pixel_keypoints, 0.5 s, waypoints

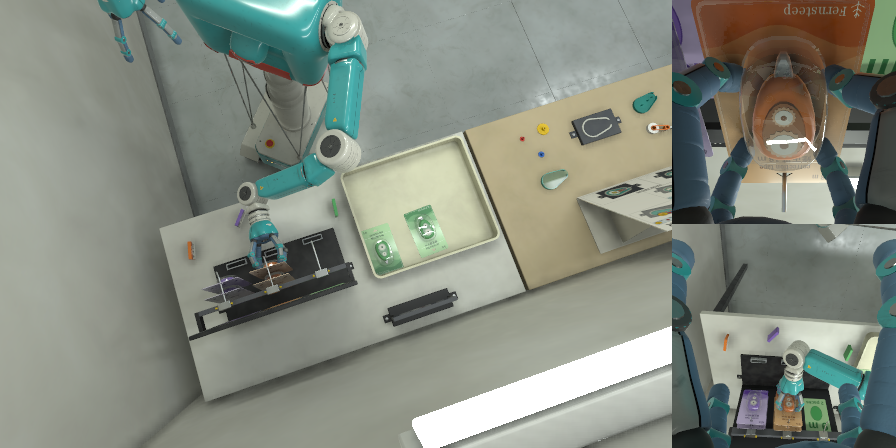R -394 -405 772, -1 15 99, 93 37 -5, 126, tips 0 -73 123, 72 0 123, 0 72 123, -72 0 123. L -176 115 1029, 29 93 -24, 71 -4 71, 61, tips 0 37 123, 38 0 123, 0 -37 123, -37 0 123. Base. Camera 1201, 0 -15 -99

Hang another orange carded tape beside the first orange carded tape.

R275141500 L425503503448560503422565498t500504500i504500500m500496500r496500500 B500500500
